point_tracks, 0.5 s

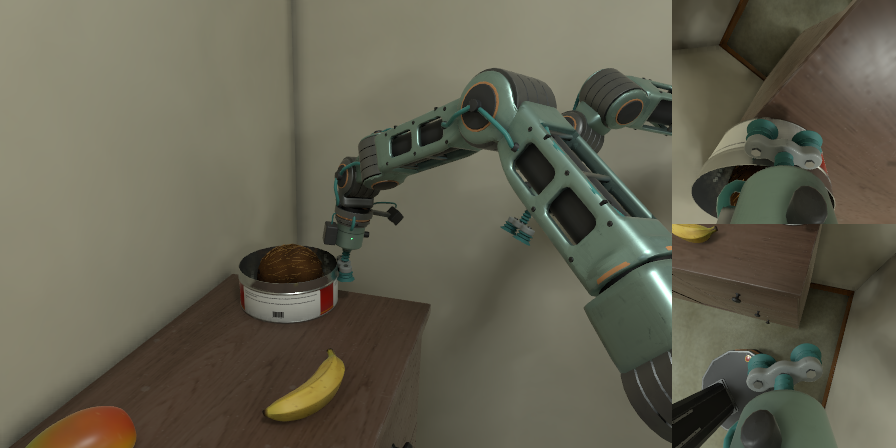R 308 21 935, -45 86 22, -16 -32 93, 40. L 12 95 1022, -16 94 31, 11 33 -94, 40. Camera 1270, 0 -95 -33
0: (551.3, 173.3, 0.908)
1: (522.0, 241.2, 0.907)
2: (505.8, 229.2, 0.963)
10: (352.4, 213.4, 0.986)
11: (343.3, 280.3, 0.994)
12: (339.4, 267.2, 1.051)

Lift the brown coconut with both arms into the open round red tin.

0: (551.0, 173.4, 0.909)
1: (521.8, 241.3, 0.907)
2: (505.6, 229.3, 0.963)
10: (319.6, 214.8, 0.979)
11: (310.7, 282.1, 0.988)
12: (308.5, 268.7, 1.044)
